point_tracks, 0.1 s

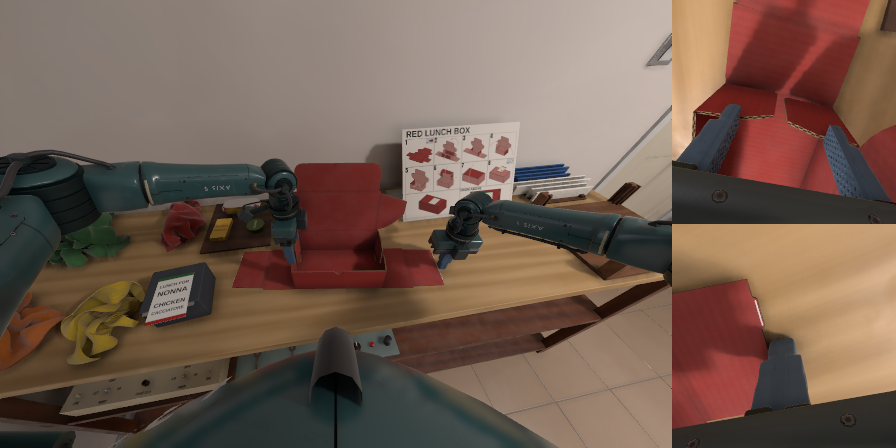R 304 115 642, -1 72 69, 100 -1 2, 0. L -113 60 586, 1 72 70, -3 -70 72, 72. Base. Head 0 44. Camera 1339, 0 -72 -69
0: (457.2, 234.3, 0.559)
1: (437.7, 263.1, 0.642)
2: (444.6, 263.1, 0.642)
10: (284.4, 211.1, 0.502)
11: (293.8, 232.9, 0.619)
12: (289.8, 260.2, 0.553)
base: (0.000, 0.000, 0.000)
head: (-0.001, 0.766)

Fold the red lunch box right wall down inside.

0: (453.4, 234.3, 0.561)
1: (434.4, 263.0, 0.644)
2: (441.3, 263.0, 0.644)
10: (285.6, 215.3, 0.516)
11: (294.4, 237.1, 0.631)
12: (290.1, 263.7, 0.562)
